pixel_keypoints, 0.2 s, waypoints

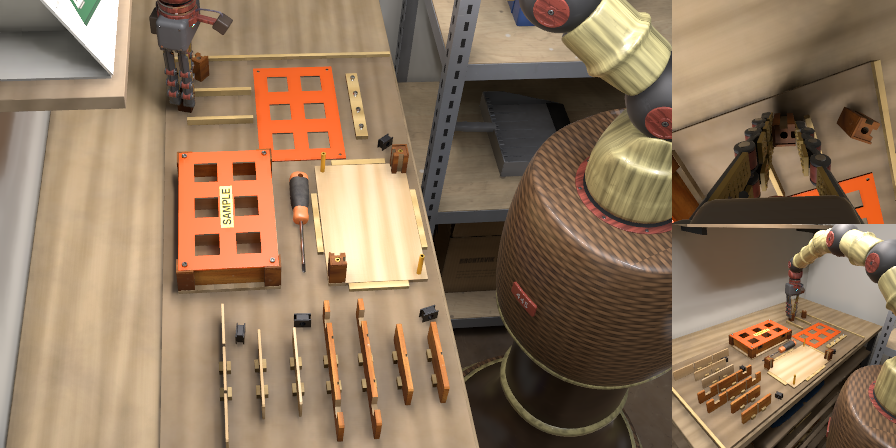R -275 -245 1720, -5 66 75, 19 -73 65, 25. Base. Camera 1208, 5 -65 -75

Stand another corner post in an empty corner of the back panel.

R343211495346299497351281493 B500500500
